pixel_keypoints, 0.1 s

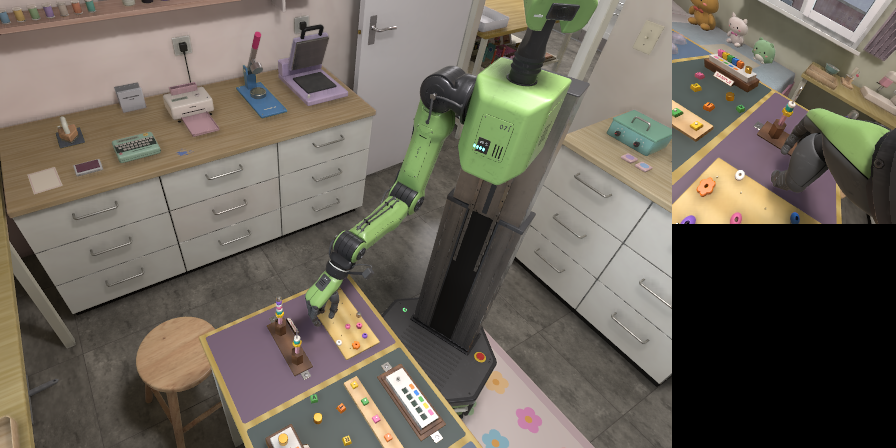R -31 261 1246, 5 80 60, -81 38 -44, 16, tips 15 25 124, 16 69 125, 6 44 74, -10 40 66. Base. Camera 1925, 5 -71 -70

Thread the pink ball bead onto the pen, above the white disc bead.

R494592516500634513492641516t500505499i500493499m500500499r500500500 B500500500
